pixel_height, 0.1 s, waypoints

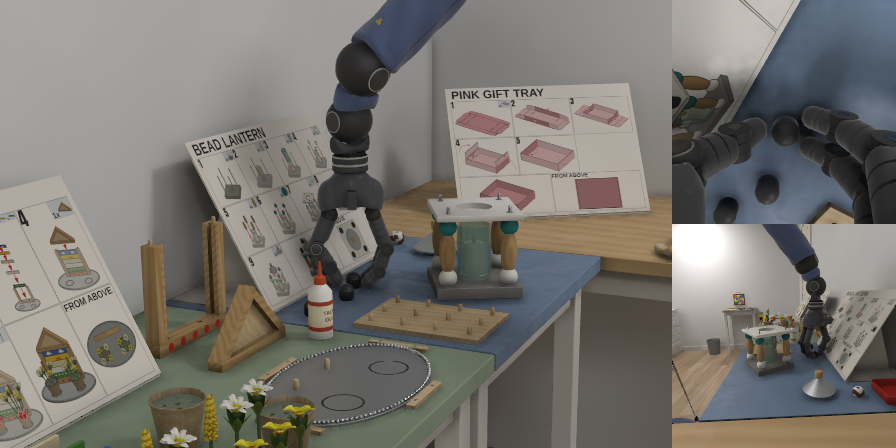R 19 515 1833, 0 100 0, 100 0 3, 30, tips 0 -27 177, 15 25 178, -15 26 178. Base. Camera 538, 0 23 97, 100 2 0

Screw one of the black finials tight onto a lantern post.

R351273023500500500495t500505500i500496500m500495500 B500500500
